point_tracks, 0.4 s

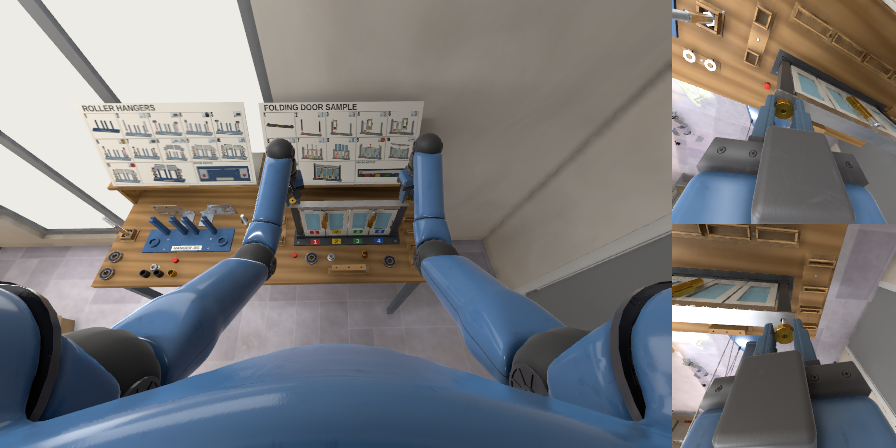R 253 -96 861, 0 53 85, 96 -23 14, 27. L -156 -84 869, 0 53 85, 96 -23 15, 26. Base. Head 0 58. Camera 956, 0 -53 -85
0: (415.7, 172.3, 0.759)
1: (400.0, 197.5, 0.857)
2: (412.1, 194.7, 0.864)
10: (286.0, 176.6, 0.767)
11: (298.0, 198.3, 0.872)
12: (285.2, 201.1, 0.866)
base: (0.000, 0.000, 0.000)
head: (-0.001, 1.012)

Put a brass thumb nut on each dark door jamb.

0: (415.7, 172.2, 0.759)
1: (403.5, 196.6, 0.859)
2: (408.6, 195.5, 0.862)
10: (286.3, 178.0, 0.772)
11: (294.7, 200.1, 0.875)
12: (289.1, 201.3, 0.872)
